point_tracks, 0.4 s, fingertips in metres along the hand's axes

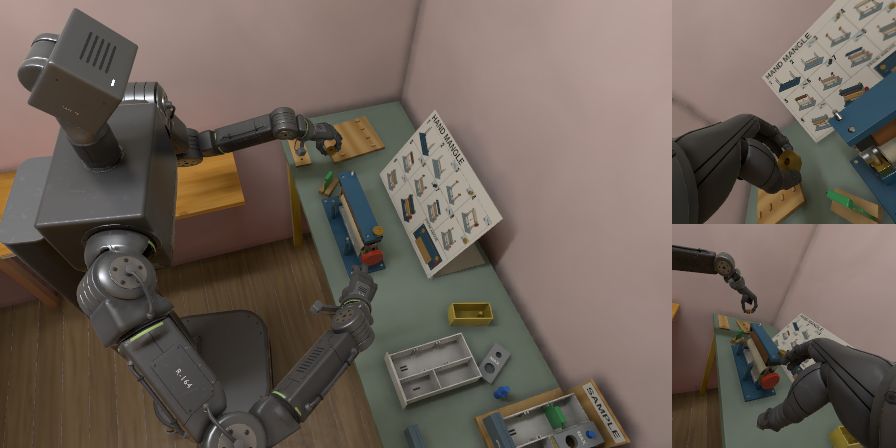R 32 143 1052, -19 16 97, 45 -86 23, 67, tips 13 0 105, 20 79 106, 5 79 106, -8 34 55, -18 33 50. L -14 -227 1362, 20 45 87, -90 44 -2, 22, tips 13 -20 105, 20 -55 105, 5 -55 105, -9 -36 47, -18 -35 42. Base. Camera 2050, 3 -55 -83
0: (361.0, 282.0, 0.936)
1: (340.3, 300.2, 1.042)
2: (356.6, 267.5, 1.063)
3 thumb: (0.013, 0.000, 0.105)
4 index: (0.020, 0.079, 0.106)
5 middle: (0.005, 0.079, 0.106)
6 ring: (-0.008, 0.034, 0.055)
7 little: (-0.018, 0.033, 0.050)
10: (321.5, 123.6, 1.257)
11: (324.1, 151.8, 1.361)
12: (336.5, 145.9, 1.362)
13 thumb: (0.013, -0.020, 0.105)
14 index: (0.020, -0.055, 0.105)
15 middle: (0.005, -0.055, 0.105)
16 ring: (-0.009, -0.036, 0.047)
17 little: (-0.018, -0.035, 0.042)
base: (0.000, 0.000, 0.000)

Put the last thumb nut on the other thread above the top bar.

0: (361.2, 282.1, 0.936)
1: (340.4, 300.4, 1.042)
2: (356.7, 267.5, 1.063)
7 little: (-0.018, 0.033, 0.049)
10: (352.1, 132.6, 1.215)
11: (346.5, 162.2, 1.315)
12: (355.4, 160.6, 1.318)
13 thumb: (0.014, -0.035, 0.101)
14 index: (0.019, -0.047, 0.103)
15 middle: (0.005, -0.048, 0.102)
17 little: (-0.018, -0.034, 0.043)
